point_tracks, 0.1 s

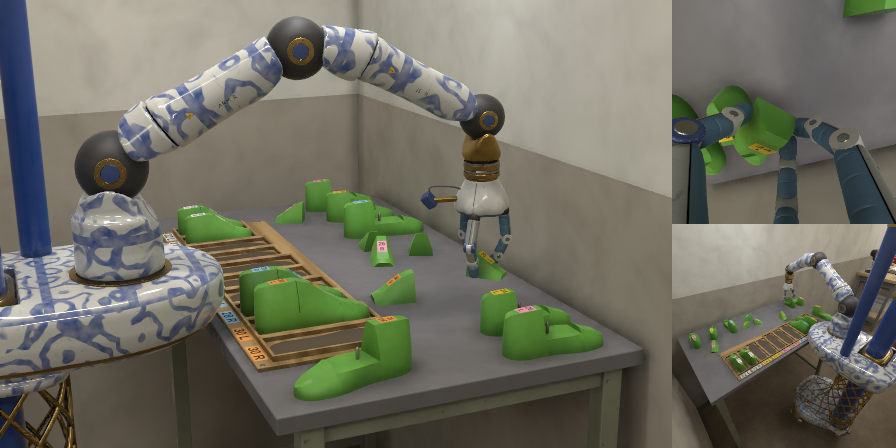R 249 64 1621, 4 95 30, 43 -29 86, 30, tips 0 -40 147, 10 10 148, -10 11 148. Base. Camera 1456, -2 -96 -27
0: (480.5, 193.0, 1.585)
1: (475.7, 265.2, 1.599)
2: (484.5, 255.8, 1.642)
3: (0.000, -0.040, 0.147)
4: (0.010, 0.010, 0.148)
5: (-0.010, 0.011, 0.148)
base: (0.000, 0.000, 0.000)

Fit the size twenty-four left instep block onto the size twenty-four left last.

0: (497.5, 195.7, 1.564)
1: (496.9, 267.5, 1.584)
2: (495.5, 260.3, 1.617)
3: (0.000, -0.021, 0.142)
4: (0.005, -0.002, 0.143)
5: (-0.005, -0.002, 0.143)
